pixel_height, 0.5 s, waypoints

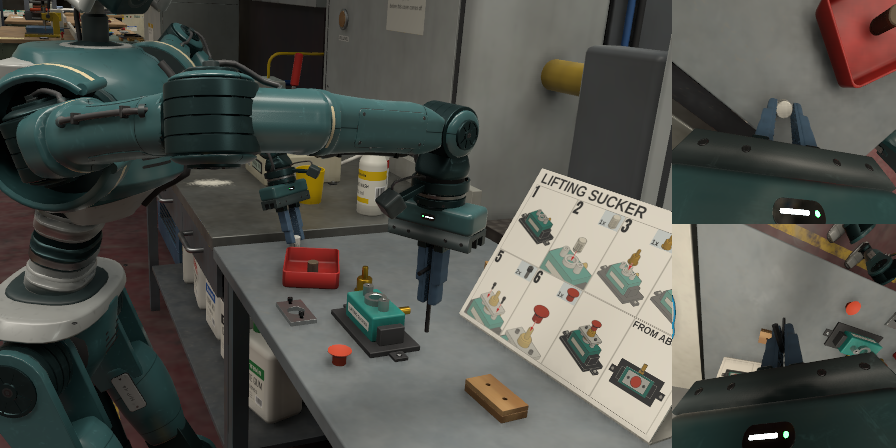R 136 354 825, 0 100 1, -81 -1 59, 4. L -67 519 1489, 27 94 -20, -61 0 -80, 20. Base. Camera 547, 1 31 95, 100 -5 0

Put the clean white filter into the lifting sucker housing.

R429291192500500500496 L299221072500500500480 B500500500
